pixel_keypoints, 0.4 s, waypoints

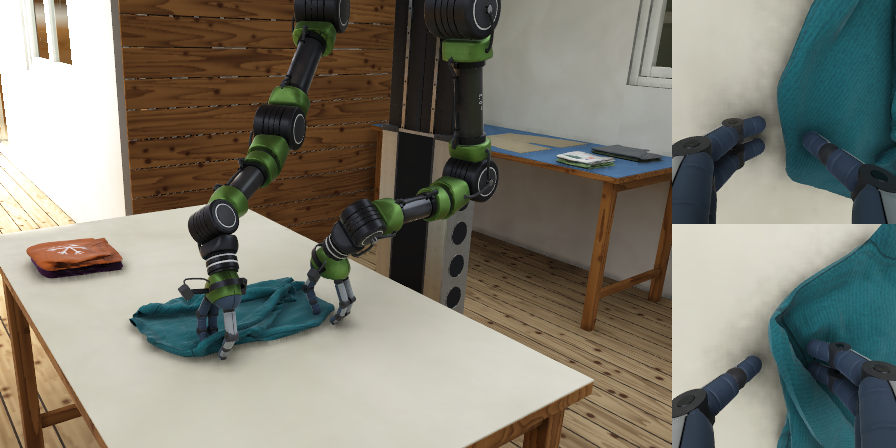R -231 232 1215, -17 95 26, -58 -31 75, 42, tips 0 -30 146, 12 29 146, -12 29 146. L -20 191 1370, -7 94 33, -84 -23 49, 34, tips 0 26 145, 12 -25 146, -12 -25 146. Base. Camera 609, 3 -95 -30

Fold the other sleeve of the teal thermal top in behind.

R388594502385687506374670499t500506500i500495500m500494500 L492555500481626499497635502t500495500i500506500m500506500 B500500500
